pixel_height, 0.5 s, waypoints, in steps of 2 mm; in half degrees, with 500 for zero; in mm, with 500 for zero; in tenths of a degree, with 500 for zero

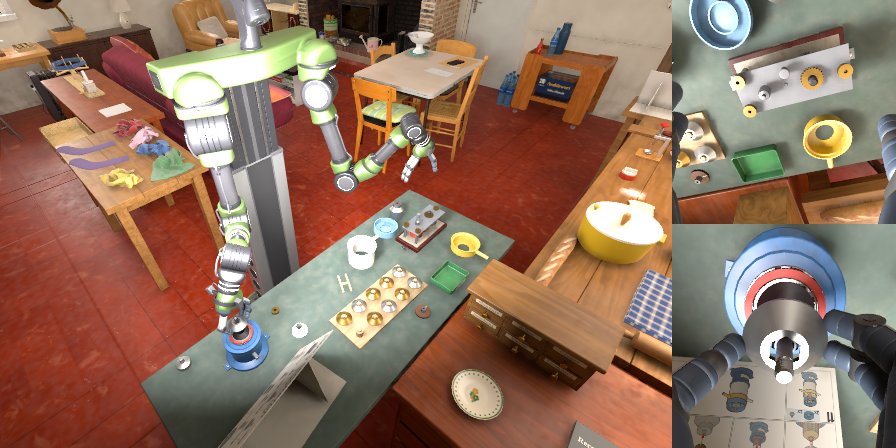R -336 937 615, -1 100 0, 43 1 90, 51, tips 0 -35 145, 12 34 147, -12 34 146. L 325 808 1228, 0 100 0, 91 0 41, 126, tips 0 75 145, 12 -74 147, -12 -74 147. Base. Camera 1875, -2 66 75, 100 3 0

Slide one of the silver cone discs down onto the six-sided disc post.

R236322467501499502485t500504499i500496499m500497499 L419172534 B500500500
